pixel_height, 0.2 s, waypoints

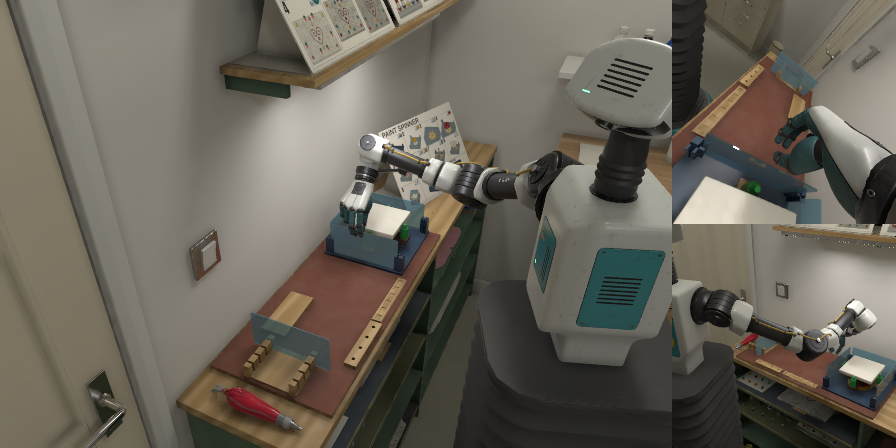R 60 825 1261, -1 99 -10, -46 -9 -88, 10, tips 15 34 124, 24 59 126, 7 60 126, -10 41 65, -22 39 59. Base. Camera 970, -1 54 84, 100 1 0

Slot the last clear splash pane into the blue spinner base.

R352237144501500501501t500500500i500500500m500500500r500499501l500500500 B500500500
